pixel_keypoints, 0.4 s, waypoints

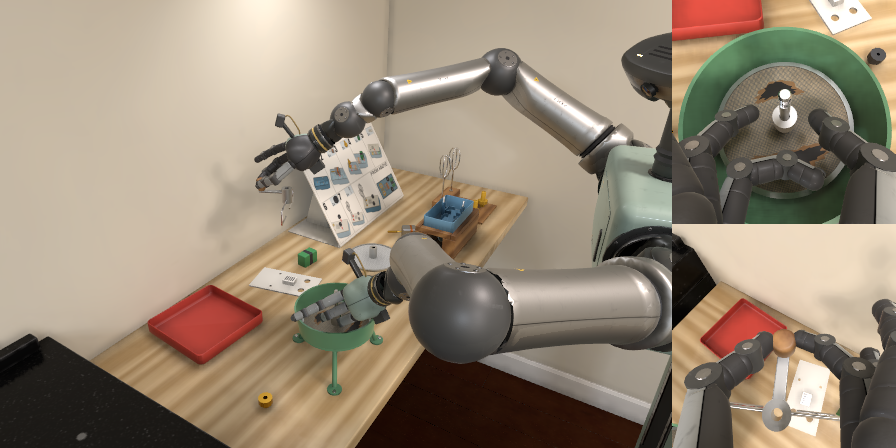R -164 -100 1157, -81 52 27, -3 -50 86, 14, tips 0 -17 144, 23 78 145, 0 15 146, -23 78 145. L 5 174 1047, -51 36 78, 74 -26 61, 42, tips 0 31 145, 23 -105 127, 0 -29 147, -23 23 102. Camera 771, -1 -88 -47

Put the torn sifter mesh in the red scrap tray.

R469388500426435505427430495t500523488i500499501m500465479r500500500 L535610505511624503491639506t500500500i500499499m500500500r500499496
